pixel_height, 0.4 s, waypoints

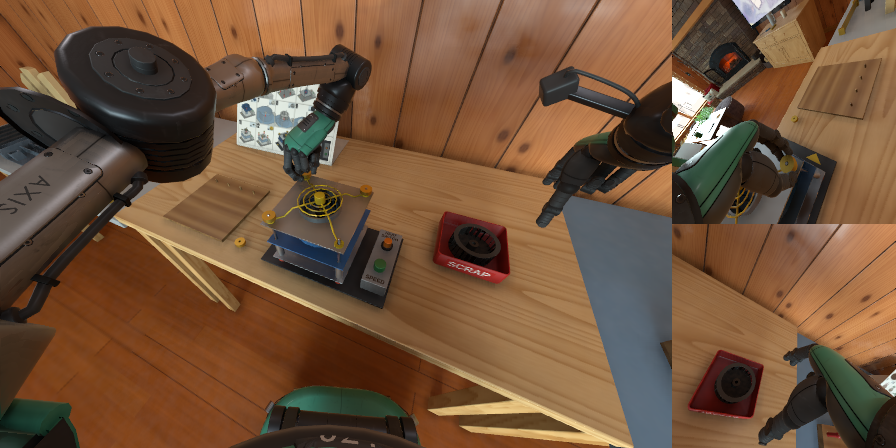R 348 252 271, 0 100 0, 63 0 78, 96, tips 15 -12 123, 23 106 124, 6 106 126, -10 40 66, -22 39 60. L -74 315 437, 0 100 1, 86 -1 51, 21, tips 15 -28 125, 24 -64 126, 7 -64 126, -10 -40 66, -21 -39 60. Base. Head 4 41. Camera 480, -1 75 66, 100 1 0

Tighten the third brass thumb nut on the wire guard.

R550197229t500500500i500500500m500501500r500500500l500500500 L304171164500531500483t501482494i499508498m499507497r500500497l501500497 B500500500
